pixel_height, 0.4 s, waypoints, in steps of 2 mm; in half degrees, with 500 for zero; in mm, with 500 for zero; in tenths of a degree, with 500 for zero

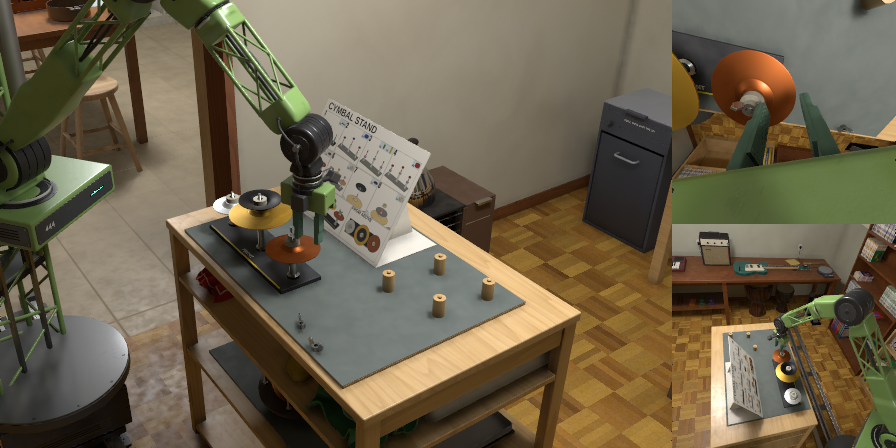R -57 908 1497, 0 100 0, 87 0 -49, 40. Base. Camera 1805, 0 50 87, 100 0 0

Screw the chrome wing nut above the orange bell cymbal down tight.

R295239449500484500500 B500500500
